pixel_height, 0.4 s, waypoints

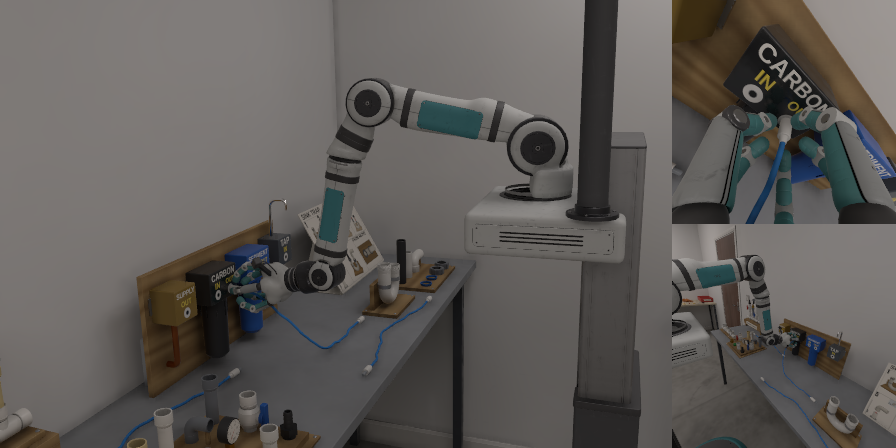R -255 515 1602, -86 26 43, 48 14 87, 37, tips 0 -27 146, 25 -8 147, 15 22 147, -16 22 147, -25 -8 147. Base. Camera 711, -1 22 98, 100 4 0

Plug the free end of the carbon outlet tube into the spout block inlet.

R261274236496506483501t500500500i500500500m500500500r500500500l499500500 B500500500
